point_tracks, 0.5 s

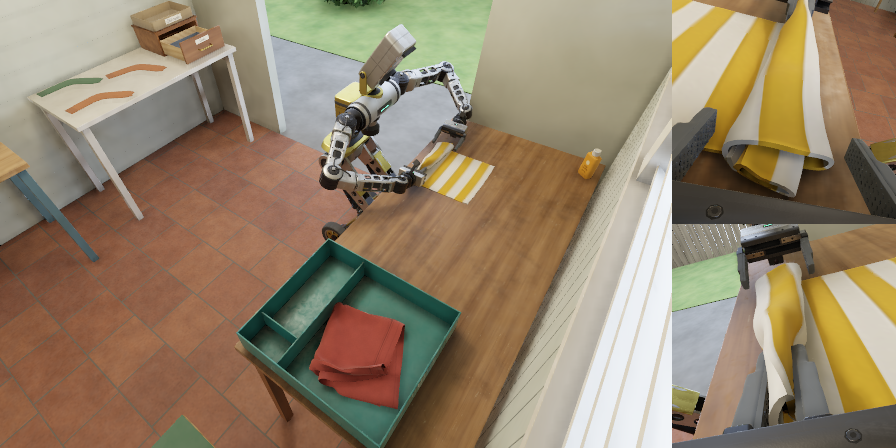R 386 -248 1733, 60 -42 69, 80 42 -43, 14. L 526 -383 1860, -54 82 -20, -80 -42 43, 105. Base. Camera 1180, -5 -67 -74
0: (408.5, 176.7, 1.651)
1: (417.6, 166.4, 1.740)
2: (424.3, 169.1, 1.726)
10: (456.1, 124.4, 1.884)
11: (432.5, 139.2, 1.887)
12: (456.3, 147.9, 1.833)
base: (0.000, 0.000, 0.000)

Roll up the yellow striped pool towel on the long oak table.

0: (408.5, 176.7, 1.651)
1: (418.2, 166.6, 1.739)
2: (423.6, 168.8, 1.727)
10: (453.6, 128.2, 1.877)
11: (432.2, 143.6, 1.872)
12: (451.2, 150.7, 1.830)
